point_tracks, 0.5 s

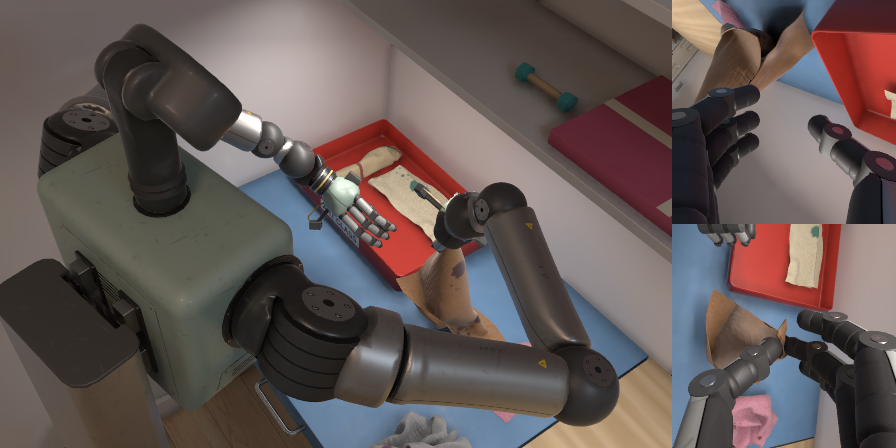R 211 9 1430, 1 9 100, 61 -79 6, 0, tips 0 -11 145, 23 19 146, 0 7 146, -23 20 146. L 98 11 1617, 78 62 10, 10 -28 96, 40, tips 0 29 145, 23 -28 147, 0 -28 147, -23 -28 146. Base. Camera 1349, 1 -69 -73
0: (458.3, 221.8, 1.310)
1: (445.5, 232.0, 1.429)
2: (452.1, 223.3, 1.431)
3: (0.000, -0.011, 0.145)
4: (0.023, 0.019, 0.146)
5: (0.000, 0.007, 0.146)
6: (-0.023, 0.020, 0.146)
10: (337.5, 192.5, 1.606)
11: (382.5, 224.4, 1.646)
12: (381.2, 232.5, 1.589)
13: (0.000, 0.029, 0.145)
14: (0.023, -0.028, 0.147)
15: (0.000, -0.028, 0.147)
16: (-0.023, -0.028, 0.146)
base: (0.000, 0.000, 0.000)

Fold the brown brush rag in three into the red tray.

0: (458.4, 221.9, 1.310)
1: (445.7, 232.0, 1.429)
2: (452.1, 223.4, 1.431)
3: (0.000, -0.008, 0.144)
5: (0.000, -0.001, 0.142)
10: (339.5, 201.3, 1.629)
11: (380.8, 240.5, 1.651)
12: (381.5, 239.5, 1.592)
16: (-0.023, -0.029, 0.146)
